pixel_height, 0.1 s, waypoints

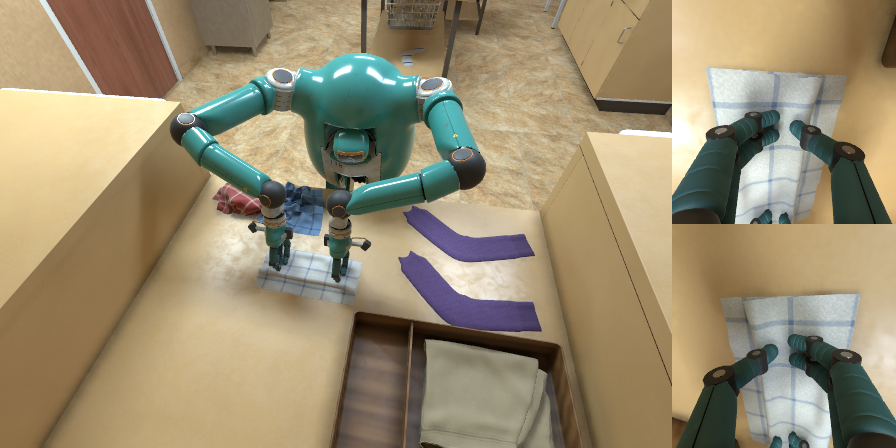R -207 859 574, -6 97 -25, 20 26 94, 10, tips 0 -15 146, 12 12 146, -12 13 146. L -33 859 531, -6 96 -26, -20 -27 -94, 10, tips 0 15 145, 12 -12 146, -12 -12 146. Base. Camera 878, -4 77 64, 100 5 0

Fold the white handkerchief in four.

R280259015500500500504t500500500i500506502m500505502 L339270015500500500507t500500500i500494502m500493502 B500500500
